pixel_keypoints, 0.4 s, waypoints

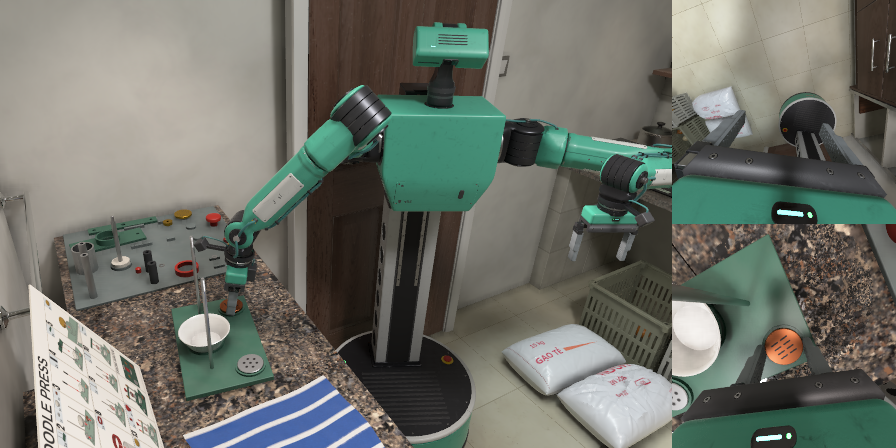R -256 191 1270, -22 86 46, -10 -48 87, 55. L 619 73 1227, -3 88 48, -100 0 -8, 110. Base. Camera 814, 3 -88 -47

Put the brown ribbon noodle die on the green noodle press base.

R402554500395632494397598506 L773477500732545500784544500 B500500500
